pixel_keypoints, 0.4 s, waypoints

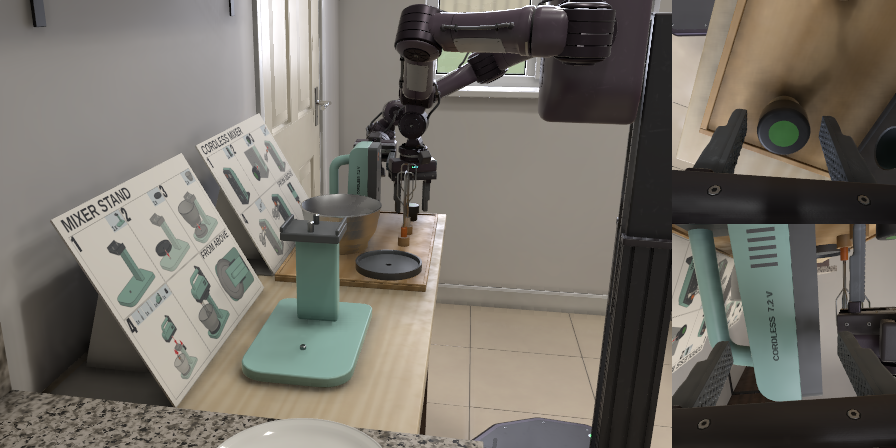R 88 -153 1757, -19 46 -87, 98 5 -18, 84. L 187 -43 1704, 1 95 31, -99 4 -12, 58. Base. Camera 530, 0 -95 -31

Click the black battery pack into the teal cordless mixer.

R539384500 L575402500566473501582472499 B500500500
